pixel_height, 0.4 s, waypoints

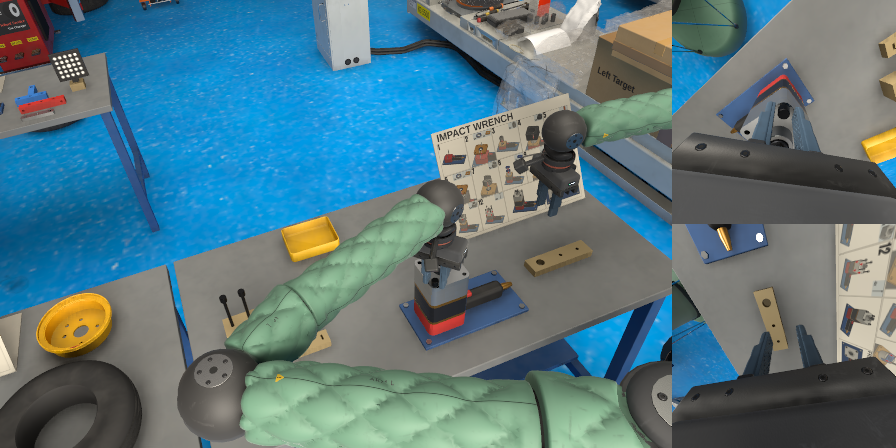R 425 865 973, 0 100 0, -35 0 94, 34. L 129 846 746, 0 100 1, -88 -1 48, 25. Camera 1035, -6 67 74, 100 9 0

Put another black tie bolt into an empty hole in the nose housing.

R546205171500500500500 L434278191500500500505
